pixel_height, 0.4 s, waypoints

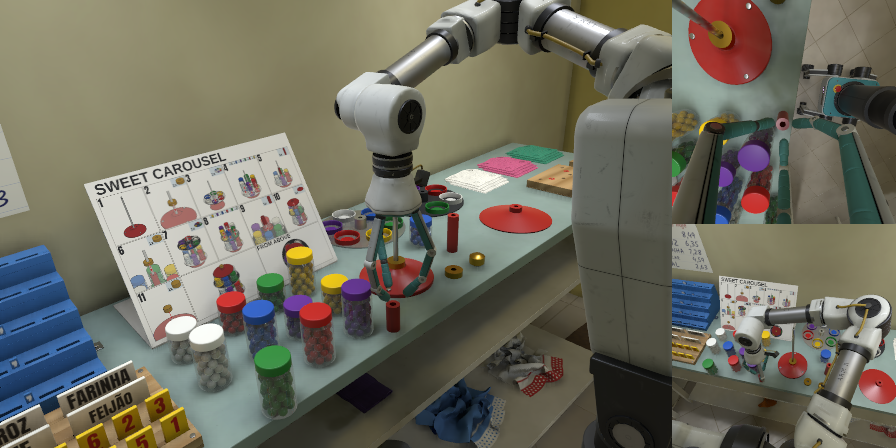R 68 446 719, -1 100 0, 31 0 -95, 31, tips 0 -23 199, 17 11 199, -19 11 199. Base. Camera 527, -3 41 91, 100 6 0

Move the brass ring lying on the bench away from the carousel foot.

R393274106500500500507t500498500i504502500m498501500
